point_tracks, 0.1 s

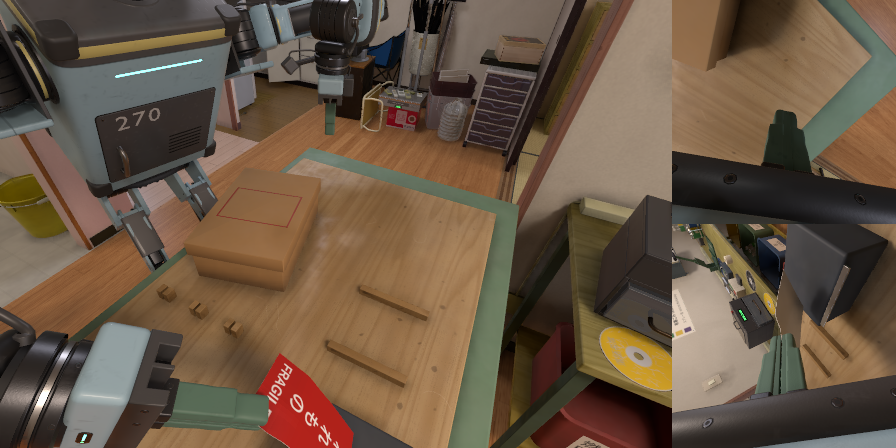R -69 152 270, 84 34 43, -54 67 51, 0. L -14 -212 741, -4 76 65, 3 -65 76, 0. Base. Camera 477, 4 -77 -64
0: (75.5, 393.6, 0.218)
1: (254.5, 406.1, 0.265)
2: (244.5, 415.5, 0.275)
10: (330.9, 70.4, 0.664)
11: (329.1, 125.7, 0.749)
12: (328.7, 129.6, 0.734)
base: (0.000, 0.000, 0.000)

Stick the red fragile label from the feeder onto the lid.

0: (90.3, 316.2, 0.243)
1: (250.7, 337.8, 0.294)
2: (241.3, 347.8, 0.305)
10: (330.7, 70.7, 0.664)
11: (329.0, 125.8, 0.749)
12: (328.5, 129.7, 0.734)
